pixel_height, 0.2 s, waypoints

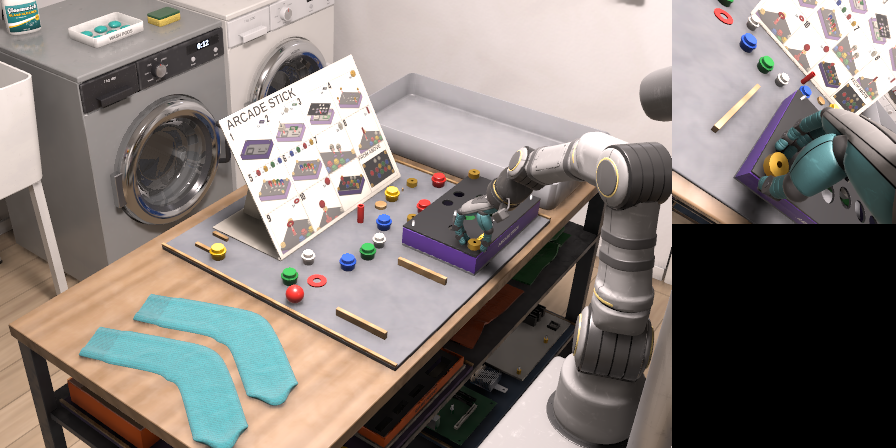R 273 945 1356, 6 100 -5, -74 8 67, 32, tips 13 17 105, 18 62 105, 3 62 105. Base. Camera 1023, 0 55 83, 100 -1 0

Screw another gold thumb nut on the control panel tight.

R473240082497385487500t500500500i500501500m500500500 B500500500
